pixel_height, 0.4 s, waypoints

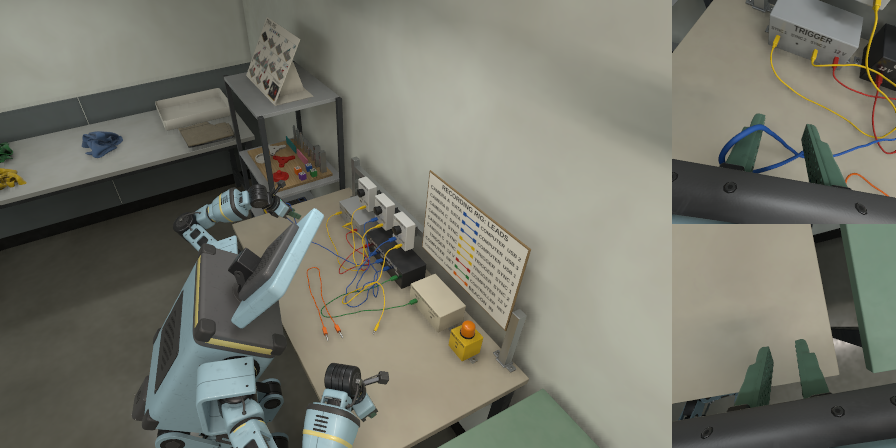R 38 1166 647, 31 94 16, 45 0 -89, 25. L -221 1137 1492, 57 72 40, 56 1 -83, 40. Base. Camera 1310, -3 63 78, 100 4 0

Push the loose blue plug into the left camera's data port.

R368407145 L288221125491522518500 B500500500
